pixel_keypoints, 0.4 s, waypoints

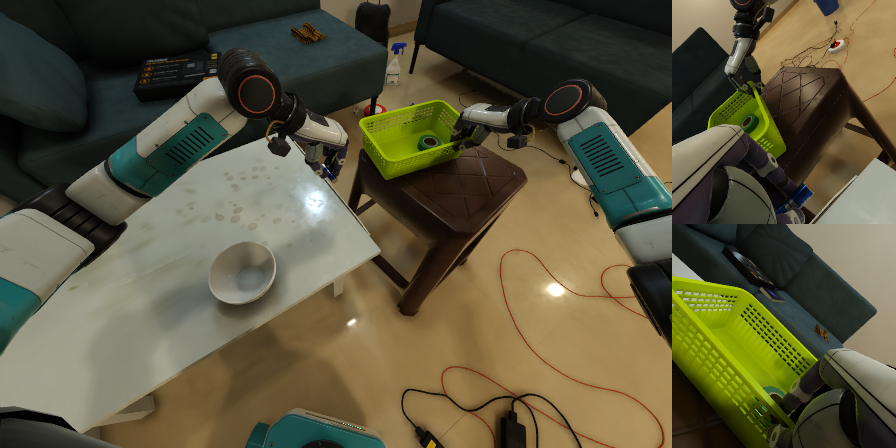R 299 -196 614, -14 38 91, -57 -79 24, 0, tips 15 42 122, 21 56 121, 5 52 123, -12 49 120, -28 51 106. L -14 -110 514, 0 54 84, -92 32 -20, 9, tips 15 -36 122, 21 -61 122, 4 -58 123, -13 -55 119, -28 -57 107. Camera 593, 0 -55 -84

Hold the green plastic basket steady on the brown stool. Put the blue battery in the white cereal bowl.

R652322500621385500616376500t501512495i500494498m500493497r500498499l500500500 L432438519441498516449493514t499484494i500509497m501507497r500501499l500499500
